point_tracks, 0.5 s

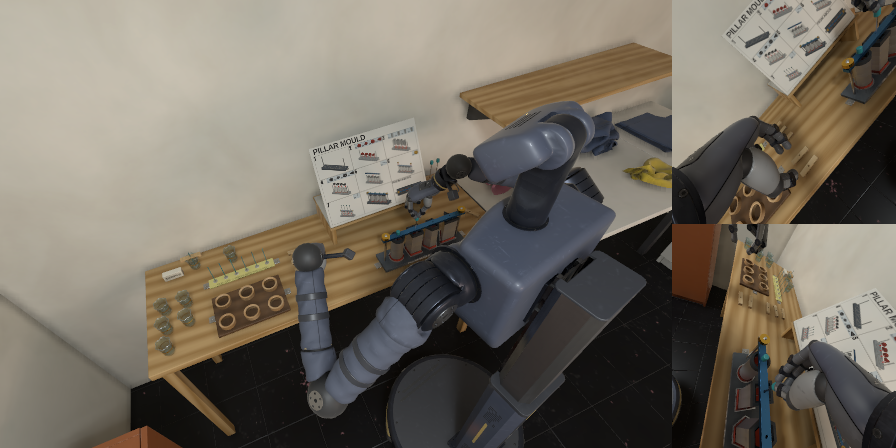R 275 -32 1227, 8 69 72, -99 -5 16, 0, tips 16 42 123, 21 53 124, 3 52 124, -10 41 65, -22 40 59. L -45 138 1091, 8 68 73, 7 72 -69, 31, tips 16 -24 124, 24 -70 125, 7 -70 125, -10 -40 66, -22 -39 59. Base. Camera 1097, -8 -69 -72
0: (419.5, 186.6, 1.141)
1: (419.4, 213.8, 1.226)
2: (413.3, 213.5, 1.229)
3: (0.016, 0.042, 0.123)
4: (0.021, 0.053, 0.124)
5: (0.003, 0.052, 0.124)
6: (-0.010, 0.041, 0.065)
7: (-0.022, 0.040, 0.059)
10: (315.1, 243.3, 1.004)
11: (320.2, 276.0, 1.073)
12: (319.6, 262.2, 1.108)
13: (0.016, -0.024, 0.124)
14: (0.024, -0.070, 0.125)
15: (0.007, -0.070, 0.125)
16: (-0.010, -0.040, 0.066)
17: (-0.022, -0.039, 0.059)
base: (0.000, 0.000, 0.000)

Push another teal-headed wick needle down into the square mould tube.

0: (419.4, 187.4, 1.145)
1: (419.4, 214.4, 1.230)
2: (413.4, 214.1, 1.233)
3: (0.014, 0.043, 0.125)
4: (0.021, 0.049, 0.124)
5: (0.003, 0.059, 0.126)
7: (-0.021, 0.040, 0.058)
10: (315.0, 242.9, 1.005)
11: (320.1, 275.6, 1.074)
12: (319.5, 262.0, 1.109)
14: (0.024, -0.069, 0.125)
16: (-0.010, -0.040, 0.065)
17: (-0.021, -0.039, 0.059)
